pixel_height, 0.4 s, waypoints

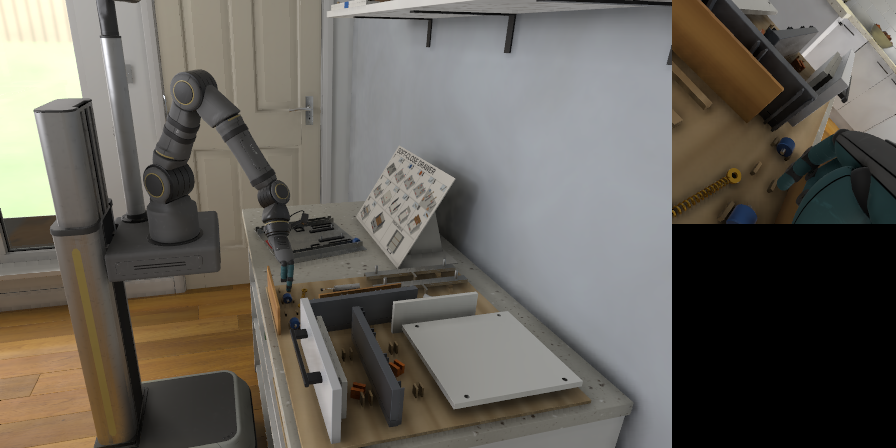R -109 563 1017, 0 100 0, 24 0 -97, 25, tips 12 13 104, 13 66 105, 6 36 62. Base. Camera 627, 1 37 93, 100 -2 0

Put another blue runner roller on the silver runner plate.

R286296024499508500500t500500500i499500500m500500500 B500500500
